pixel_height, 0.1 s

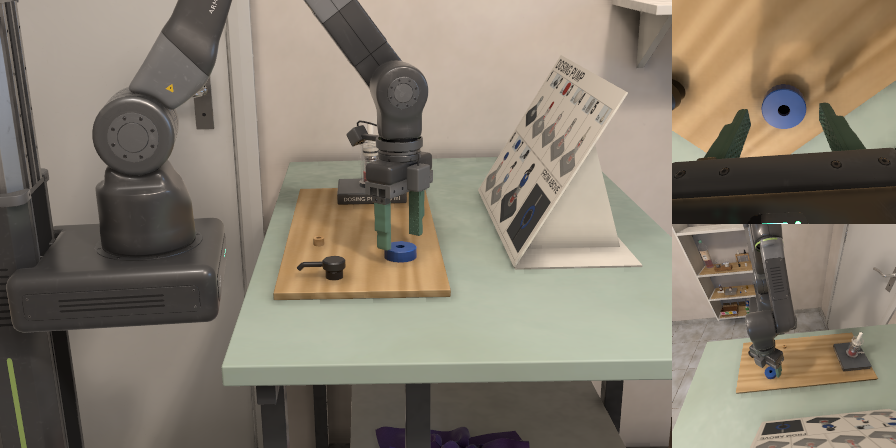R 85 426 1240, 0 100 0, 64 0 77, 72. Camera 475, -1 31 95, 100 3 0

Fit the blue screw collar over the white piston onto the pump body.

R399237043
